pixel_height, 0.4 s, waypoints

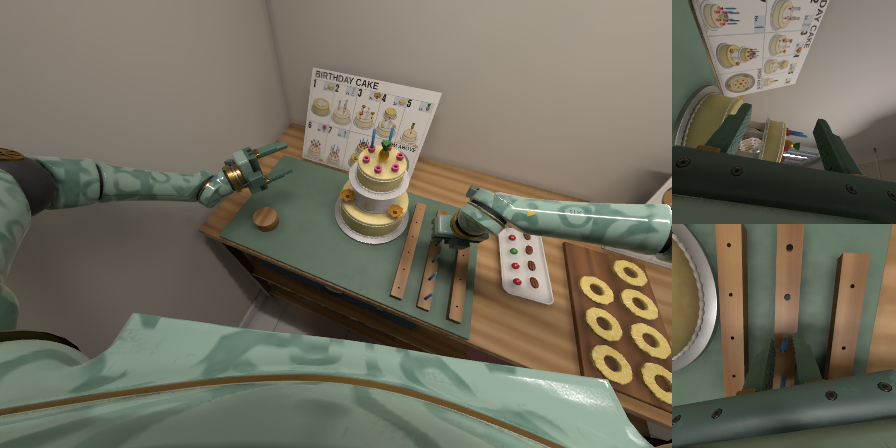R 293 546 298, 3 97 25, 99 0 -13, 22. L -138 417 477, 85 -1 53, -1 -100 0, 72. Base. Camera 612, 0 84 54, 100 0 0

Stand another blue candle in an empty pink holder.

R440239063500500500500 L284157195 B500500500
